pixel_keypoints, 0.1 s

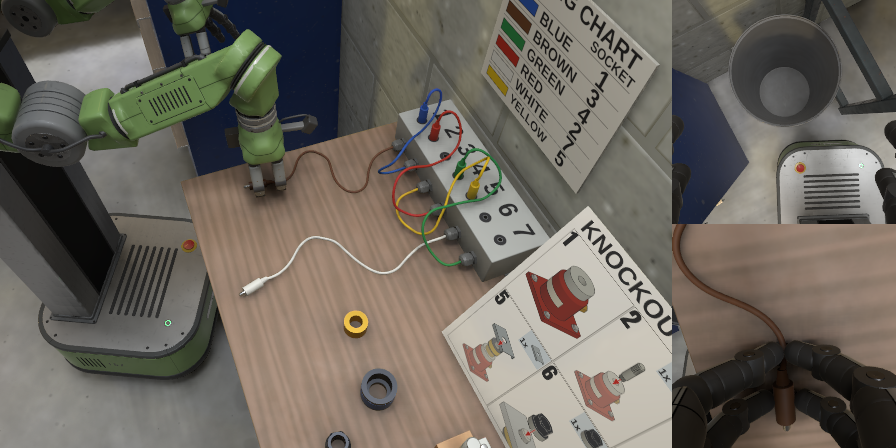R -118 -77 966, 1 55 83, 21 81 -54, 0, tips 18 -7 147, 18 8 147, -18 14 147, -18 -15 147. L -245 -346 1153, 32 56 76, -14 82 -55, 126, tips 18 74 147, 18 -74 147, -18 -74 147, -18 74 147. Camera 777, 2 -56 -83

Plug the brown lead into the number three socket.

R424363502431427502433440502t500505500i500493500m500500500r500500500 L353178500373287500391218500
